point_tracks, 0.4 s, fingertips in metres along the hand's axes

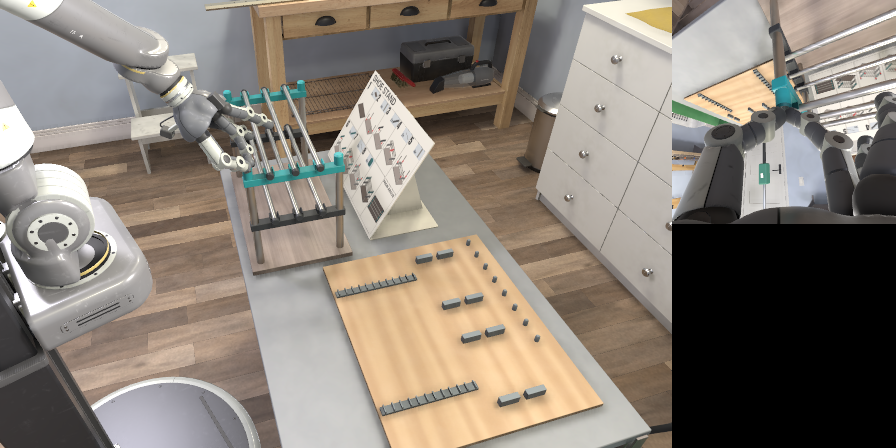R -191 -130 1083, 58 63 51, 18 -71 68, 0, tips 0 -9 174, 30 110 168, 0 10 179, -30 111 167. Base. Camera 900, -1 -76 -64
0: (202.1, 118.0, 1.021)
1: (241.7, 163.5, 1.076)
2: (244.5, 157.4, 1.089)
3 thumb: (0.000, -0.009, 0.174)
4 index: (0.030, 0.110, 0.168)
5 middle: (0.000, 0.010, 0.179)
6 ring: (-0.030, 0.111, 0.167)
base: (0.000, 0.000, 0.000)

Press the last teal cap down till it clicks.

0: (201.6, 104.7, 1.005)
1: (238.7, 157.6, 1.048)
2: (247.2, 140.3, 1.087)
3 thumb: (0.000, -0.033, 0.176)
4 index: (0.030, 0.125, 0.157)
5 middle: (0.000, 0.034, 0.178)
6 ring: (-0.030, 0.124, 0.157)
